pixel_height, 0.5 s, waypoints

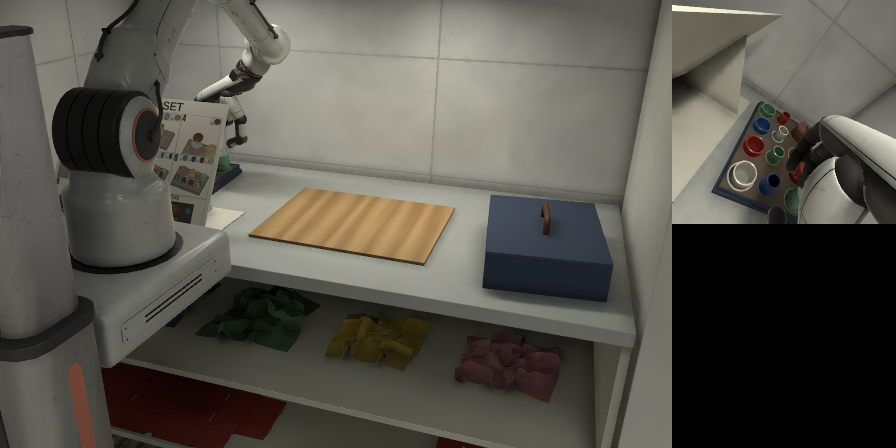R -291 463 1558, -3 100 1, -90 -3 44, 32, tips 23 30 158, 23 103 160, 9 62 105, -14 57 94, -30 55 84. Base. Camera 580, 0 40 92, 100 0 0

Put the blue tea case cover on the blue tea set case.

R236131146501549500501t500499500m500500499r500500500l500500499 B500500500
